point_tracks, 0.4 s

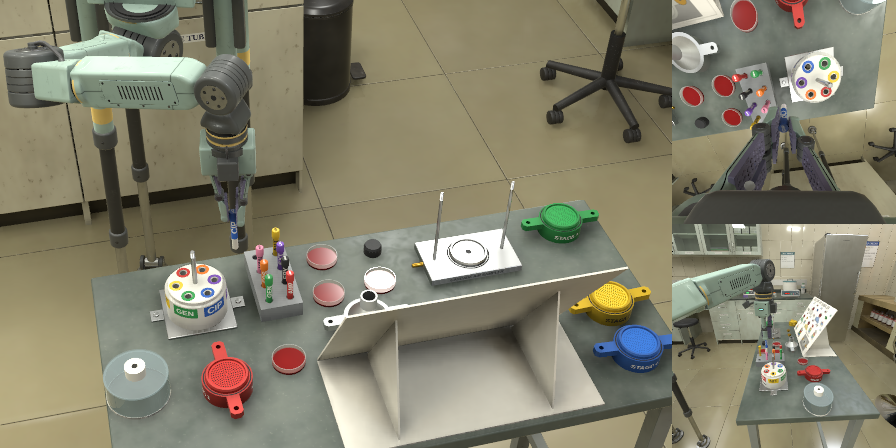R -168 -23 1702, -1 74 68, -100 3 -6, 11. Camera 1317, 2 -74 -67
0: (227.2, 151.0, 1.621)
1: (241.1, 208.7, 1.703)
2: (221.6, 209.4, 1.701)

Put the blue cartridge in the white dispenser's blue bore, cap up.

0: (200.2, 187.3, 1.586)
1: (214.2, 244.8, 1.667)
2: (195.9, 245.1, 1.666)
